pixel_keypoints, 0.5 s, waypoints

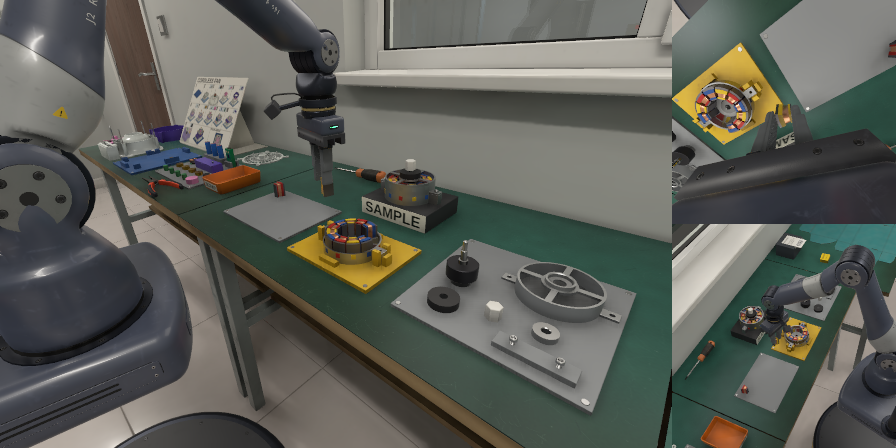R -26 -97 697, 5 89 46, -50 -38 78, 23. Base. Camera 343, -6 -89 -45

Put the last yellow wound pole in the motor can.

R522359375529461405518459364 B500500500
